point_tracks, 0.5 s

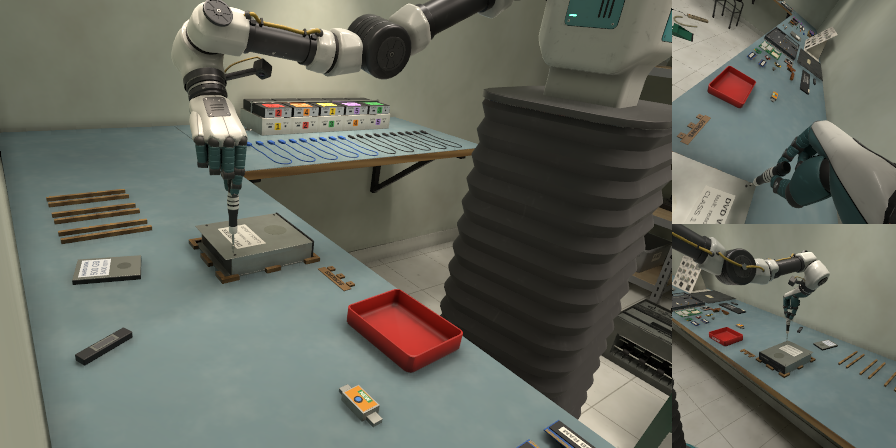R -165 -61 760, -4 92 38, 46 36 -82, 4, tips 15 33 124, 16 60 125, 7 44 67, -9 40 59, -20 38 54. Base. Camera 1226, 9 -91 -40
0: (226.9, 107.6, 0.714)
1: (228.5, 182.3, 0.770)
2: (232.8, 186.8, 0.750)
3: (0.015, 0.033, 0.124)
4: (0.016, 0.060, 0.125)
5: (0.007, 0.044, 0.067)
6: (-0.009, 0.040, 0.059)
7: (-0.020, 0.038, 0.054)
base: (0.000, 0.000, 0.000)

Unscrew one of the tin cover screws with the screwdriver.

0: (229.7, 104.3, 0.718)
1: (233.3, 179.7, 0.771)
2: (229.8, 183.2, 0.752)
3: (0.016, 0.045, 0.121)
4: (0.017, 0.049, 0.122)
5: (0.007, 0.044, 0.068)
6: (-0.009, 0.040, 0.060)
7: (-0.020, 0.039, 0.054)
